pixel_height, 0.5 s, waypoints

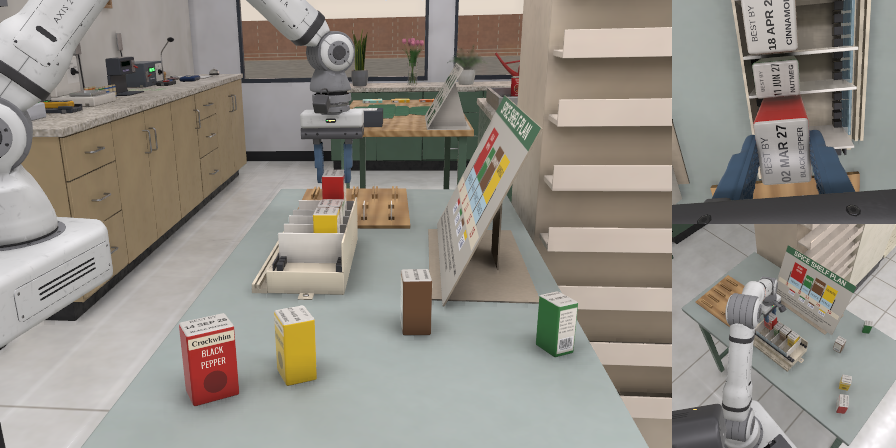R -10 269 1161, 0 100 0, -99 0 11, 39. Base. Camera 418, -1 30 95, 100 2 0

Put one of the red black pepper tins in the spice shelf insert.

R335188125500500500490 B500500500
